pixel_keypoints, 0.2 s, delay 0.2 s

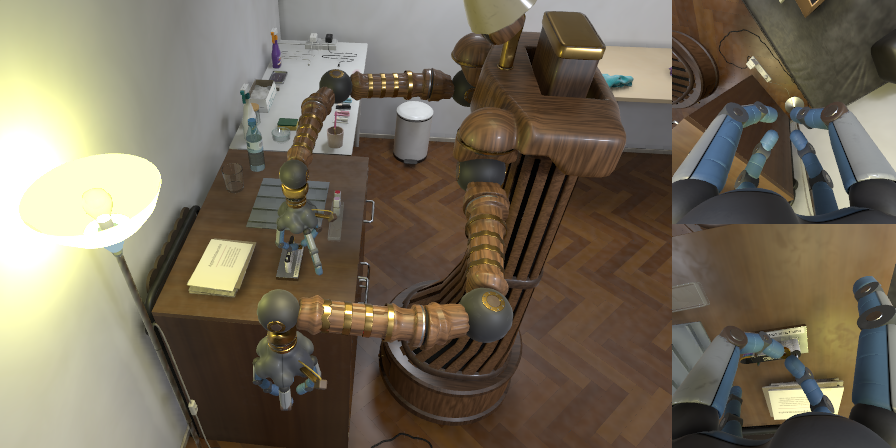R -113 71 1579, 1 74 67, -86 35 -37, 10, tips 0 -14 163, 122 0 174, 0 15 164, -123 0 174. L -108 377 1145, 1 74 67, 3 67 -74, 33, tips 0 26 179, 26 0 179, 0 -26 178, -27 0 179. Base. Camera 2062, 0 -74 -67

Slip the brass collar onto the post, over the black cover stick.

R447497500453538498446541501t500504497i500500500m500493496r500500500 L448699500452761498453726502t500500500i500500500m500500500r500500500 B500500500
